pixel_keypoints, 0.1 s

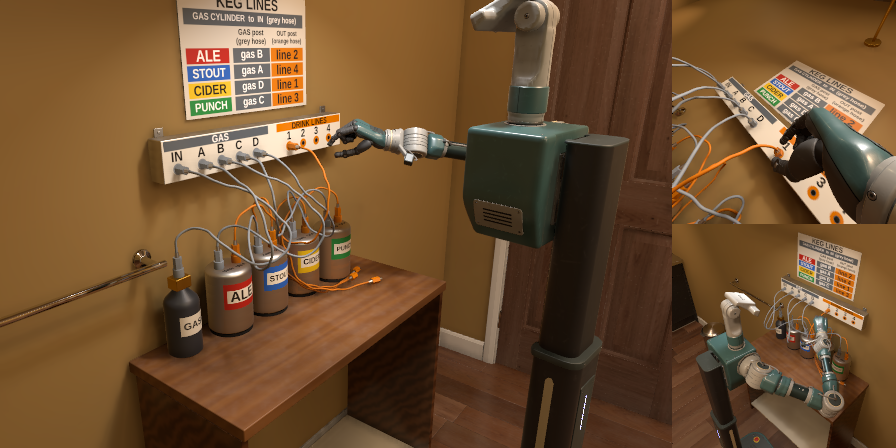R -2 -208 1468, -88 41 24, -48 -71 -52, 13, tips 16 27 124, 16 66 125, 6 44 70, -10 41 63, -21 39 58. Base. Camera 727, 1 -95 -32

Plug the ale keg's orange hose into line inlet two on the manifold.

R547357477513397486509388490t500500500i500500500m500500502r500500502l501500500 B500500500
